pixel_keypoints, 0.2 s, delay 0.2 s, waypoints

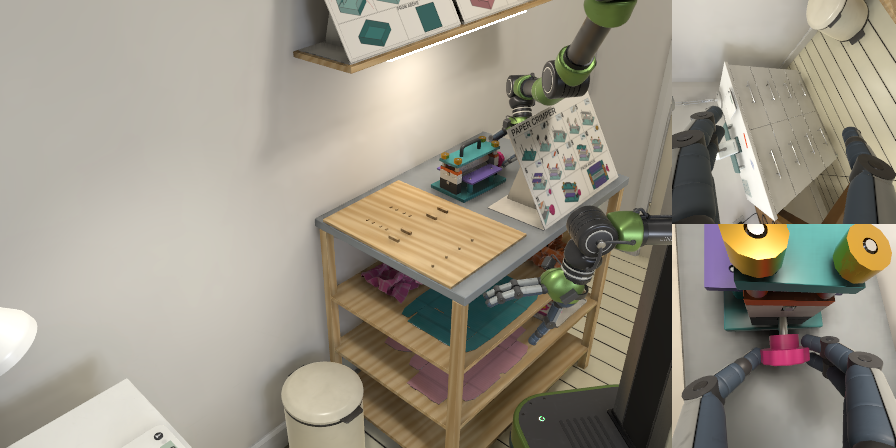R 527 -215 2096, -46 81 35, -62 -58 53, 42, tips 0 -30 145, 12 27 146, -12 31 147. L 356 189 1291, -73 59 34, 69 61 39, 126, tips 0 75 145, 12 -74 147, -12 -74 147. Base. Camera 996, -6 -85 -52

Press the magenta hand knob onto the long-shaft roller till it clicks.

R681352499665407501654395498t500526491i500482494m500475492 L726589500696669500654609500i500500500m500500500 B500500500
